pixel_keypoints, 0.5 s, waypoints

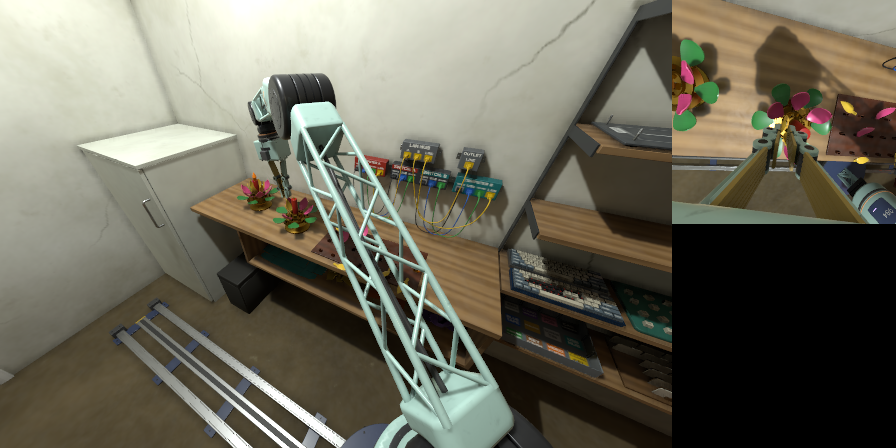R -233 -146 1037, 15 84 52, 86 15 -48, 12. Base. Head -20 37. Camera 682, 0 -80 -60

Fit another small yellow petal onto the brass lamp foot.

R456408472459447471463448479 B500500500
